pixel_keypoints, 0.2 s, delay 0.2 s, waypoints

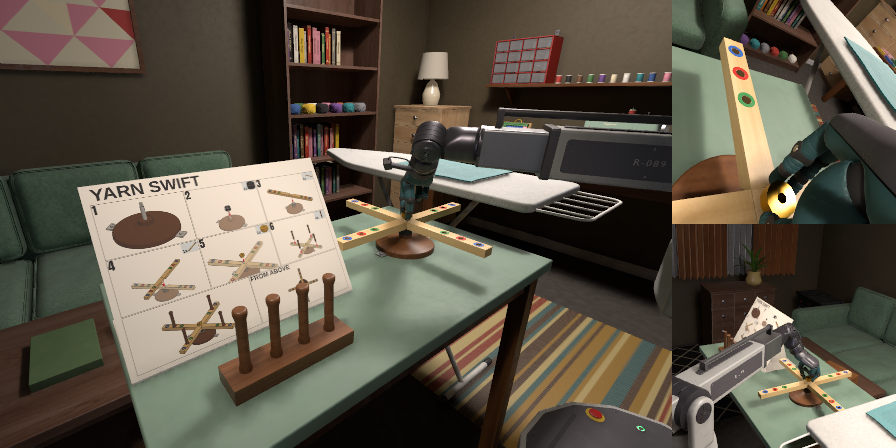R 190 -30 926, -1 94 35, 5 -35 94, 21, tips 15 30 122, 24 67 123, 6 66 123, -8 28 65, -16 31 57. Base. Camera 400, 0 -93 -36

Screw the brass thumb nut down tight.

R573416501566484513572480488t502517493i498490498m500490496r500501498l501500501 B500500500
